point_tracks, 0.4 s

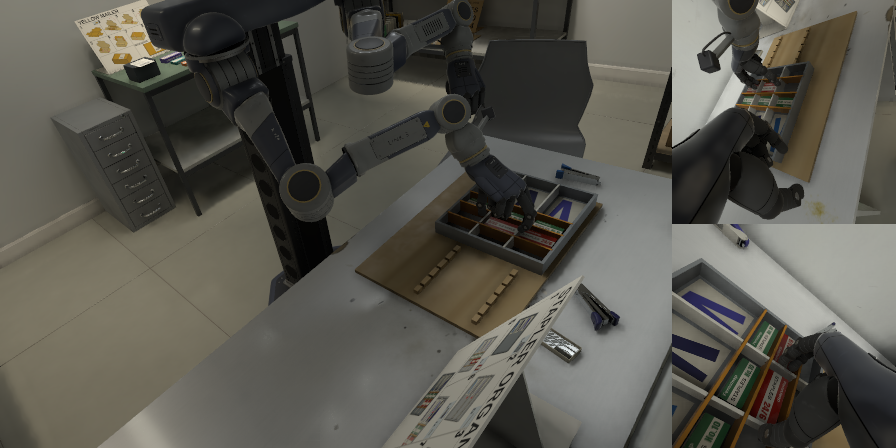R 335 -14 905, 17 78 61, 71 33 -62, 72, tips 15 4 124, 24 90 126, 6 91 125, -10 42 59, -22 40 54. L 294 -246 1083, 16 78 61, -2 -61 79, 24, tips 15 -20 124, 15 -75 126, 6 -43 75, -10 -40 66, -21 -39 60. Base. Camera 1397, -16 -78 -61
0: (505.5, 164.8, 0.832)
1: (480.8, 208.7, 0.933)
2: (523.8, 223.5, 0.877)
3: (0.015, 0.004, 0.124)
4: (0.024, 0.090, 0.126)
5: (0.006, 0.091, 0.125)
6: (-0.010, 0.042, 0.059)
7: (-0.022, 0.040, 0.054)
10: (457.4, 71.5, 1.009)
11: (455.0, 116.6, 1.100)
12: (459.4, 124.6, 1.065)
13: (0.015, -0.020, 0.124)
14: (0.015, -0.075, 0.126)
15: (0.006, -0.043, 0.075)
16: (-0.010, -0.040, 0.066)
17: (-0.021, -0.039, 0.060)
base: (0.000, 0.000, 0.000)

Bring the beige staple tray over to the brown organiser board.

0: (507.3, 145.5, 0.807)
1: (481.7, 192.7, 0.909)
2: (526.1, 206.9, 0.852)
6: (-0.010, 0.041, 0.064)
7: (-0.021, 0.040, 0.057)
10: (457.5, 71.5, 1.009)
11: (455.1, 116.6, 1.100)
12: (459.4, 124.5, 1.065)
14: (0.015, -0.075, 0.125)
15: (0.006, -0.043, 0.074)
16: (-0.010, -0.040, 0.067)
